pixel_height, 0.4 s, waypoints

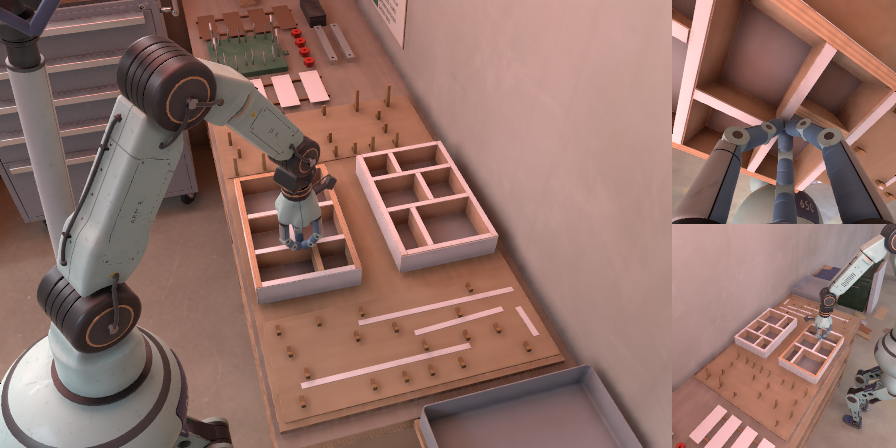R -80 996 913, 0 100 3, 24 3 -97, 2, tips 0 -10 147, 7 6 147, -6 6 147. Base. Camera 1079, 0 72 70, 100 0 0

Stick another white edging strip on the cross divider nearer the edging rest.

R299240084500500500509t500495500i506501500m493501500 B500500500
